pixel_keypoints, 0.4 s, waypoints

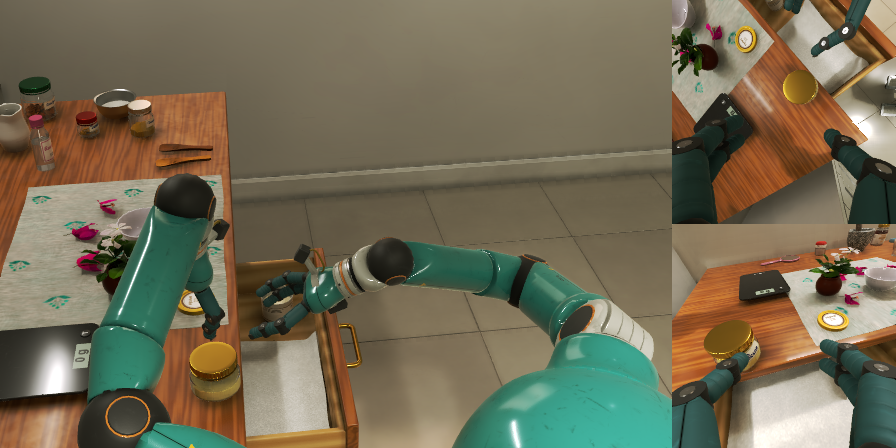R -118 145 1442, -86 38 33, 10 -52 85, 78, tips 0 -48 146, 12 47 147, -12 47 147. L -218 120 1259, -15 62 77, 76 56 -31, 88, tips 0 53 146, 12 -52 147, -12 -52 147. Camera 1118, -1 -83 -55

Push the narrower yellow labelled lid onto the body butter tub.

R455545501395617521418562519t500498500i500502500m500502500 L332554438360645462294574442t500500500i500499500m500500500
